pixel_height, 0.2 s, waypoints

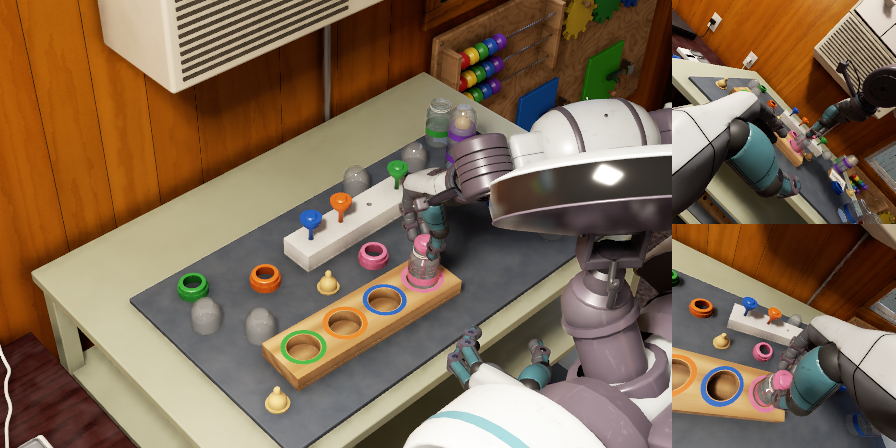R 154 1137 1277, 0 100 0, -40 0 92, 31, tips 21 29 153, 30 80 155, 6 81 155. L 256 1135 1042, 17 22 96, 99 0 -17, 68, tips 21 -14 153, 30 -102 155, 6 -102 154. Base. Camera 1269, 1 66 76, 100 -1 0

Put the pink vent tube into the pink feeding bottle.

R423240126500500500485t501505500i500496499m500499499 L504344134500500500501t500500500m500500500 B500500500
